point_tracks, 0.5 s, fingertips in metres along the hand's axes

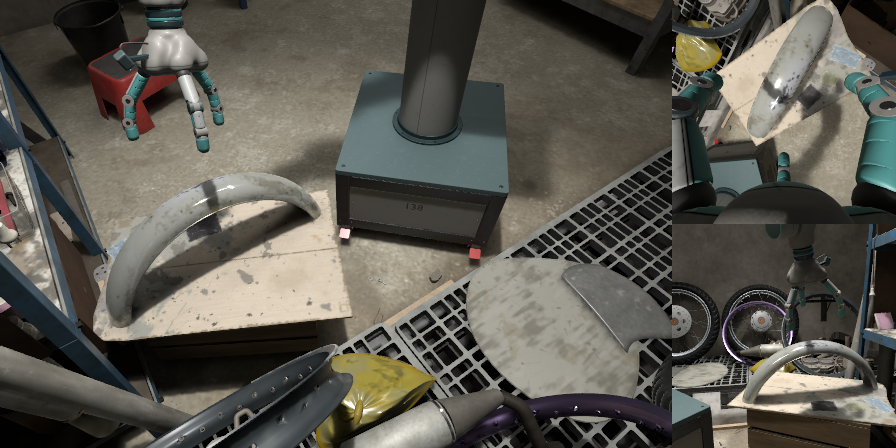R -290 -180 830, 1 88 48, -57 -39 73, 176, tips 0 -98 179, 84 49 179, -85 49 179. Camera 925, -2 -63 -78
0: (172.1, 63.5, 0.772)
1: (201.7, 142.2, 0.758)
2: (169.3, 118.5, 0.901)
3 thumb: (0.000, -0.098, 0.179)
4 index: (0.084, 0.049, 0.179)
5 middle: (-0.085, 0.049, 0.179)

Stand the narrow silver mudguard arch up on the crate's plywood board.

done
